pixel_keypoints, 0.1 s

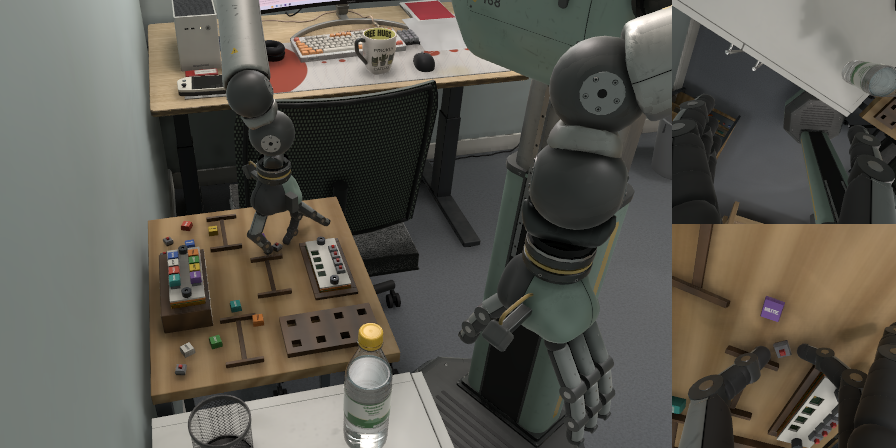R -110 33 1265, -1 80 61, 74 -40 54, 26, tips 0 -23 145, 23 98 133, 0 21 147, -23 101 130. L 195 152 689, -1 80 60, -65 -46 60, 126, tips 0 76 145, 23 -74 147, 0 -74 147, -23 -74 147. Camera 1629, 1 -80 -60

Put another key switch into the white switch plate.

R438448502432533503450520501t500500500i500505495m500500500r500501499 L711590500633660500750786500
